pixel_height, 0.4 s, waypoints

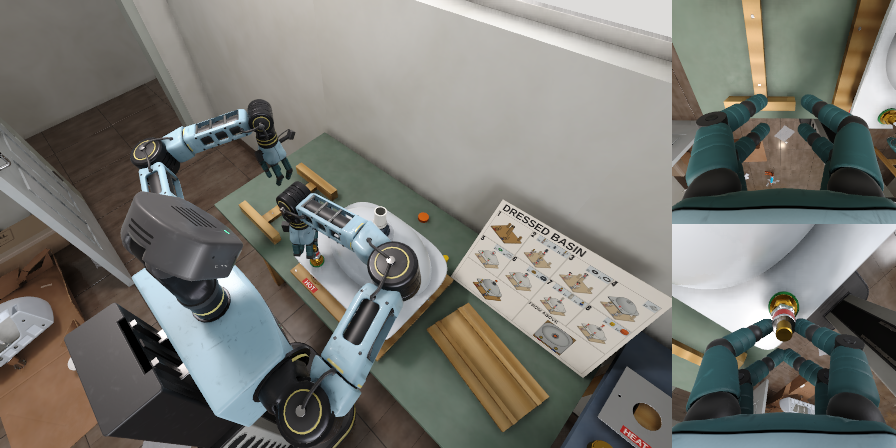R -142 826 510, 0 100 -1, -11 -1 -99, 18, tips 19 -17 130, 19 17 130, -19 4 127, -19 -5 128. L -239 761 750, 0 100 0, 68 0 -73, 34, tips 18 25 131, 19 -25 131, -19 -25 131, -19 24 131. Base. Camera 1013, -6 81 58, 100 7 0

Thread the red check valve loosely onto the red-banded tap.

R311244185500621500485t500519492i499467481m500477485r500524484 L277174252500500500499t500500500i500500500m500500500r500500500 B500500500
